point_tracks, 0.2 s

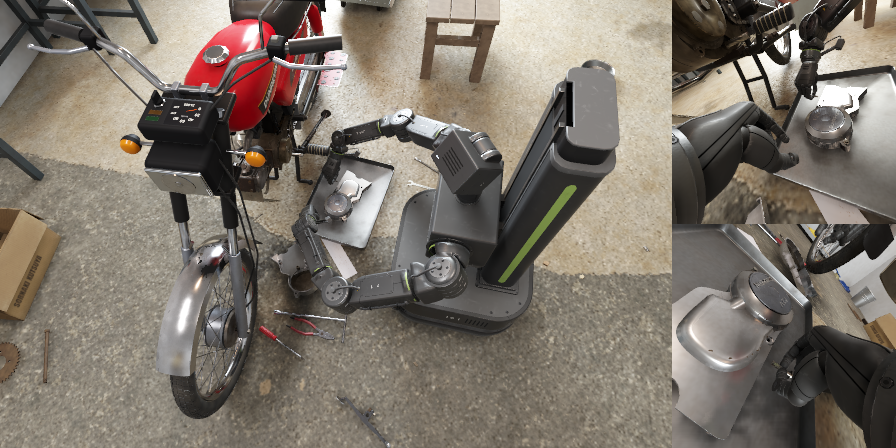R -10 -186 1831, 3 48 87, -52 75 -40, 0, tips 15 31 90, 16 44 91, 6 38 54, -8 35 49, -18 35 44. L -66 -24 1610, 36 28 89, 36 84 -40, 9, tips 13 -24 105, 13 -55 105, 6 -37 62, -8 -34 56, -18 -32 50. Base. Camera 1551, -7 -47 -88
0: (331.7, 163.1, 1.726)
1: (333.9, 178.3, 1.835)
2: (331.5, 181.6, 1.827)
3: (0.015, 0.031, 0.090)
4: (0.016, 0.044, 0.091)
5: (0.006, 0.038, 0.054)
6: (-0.008, 0.035, 0.049)
7: (-0.018, 0.035, 0.044)
10: (304.2, 207.0, 1.503)
11: (318.9, 220.0, 1.604)
12: (316.3, 213.6, 1.616)
13: (0.013, -0.024, 0.105)
14: (0.013, -0.055, 0.105)
15: (0.006, -0.037, 0.062)
16: (-0.008, -0.034, 0.056)
17: (-0.018, -0.032, 0.050)
base: (0.000, 0.000, 0.000)

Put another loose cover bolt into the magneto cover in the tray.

0: (331.7, 162.6, 1.725)
1: (333.8, 177.9, 1.833)
2: (331.4, 181.2, 1.825)
3: (0.015, 0.035, 0.089)
4: (0.017, 0.041, 0.090)
10: (304.3, 207.0, 1.503)
11: (318.9, 220.0, 1.604)
12: (316.2, 213.6, 1.616)
14: (0.012, -0.054, 0.105)
15: (0.005, -0.037, 0.062)
17: (-0.017, -0.032, 0.049)
